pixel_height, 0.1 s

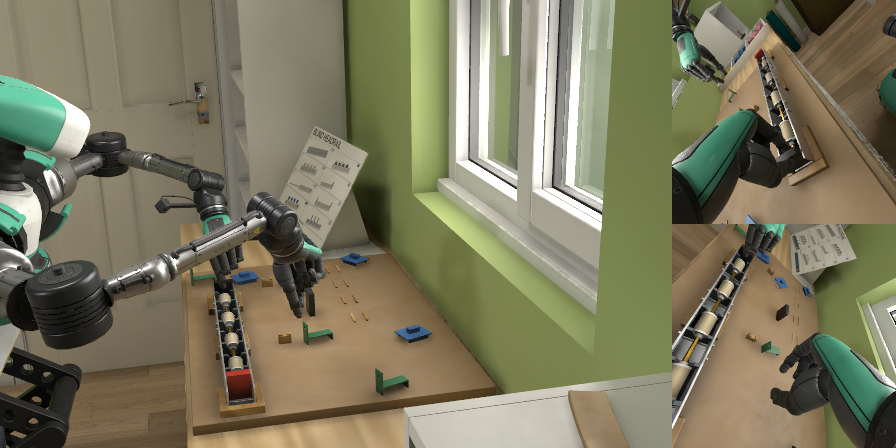R -85 547 1304, 17 99 -1, 9 0 100, 13, tips 15 27 125, 16 67 125, 7 44 74, -10 41 65, -22 39 60. L -262 615 1606, 14 99 -1, -22 4 97, 0, tips 15 -35 124, 17 -55 126, 7 -45 63, -10 -43 56, -22 -41 51. Base. Camera 686, -1 30 96, 100 4 0

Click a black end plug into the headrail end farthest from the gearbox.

R299296138500495497517t500488500i499512500m500500500r500500500l500500500 L222282068500500500499t500501500i500499500m500500500r499500500l500500500 B500500500
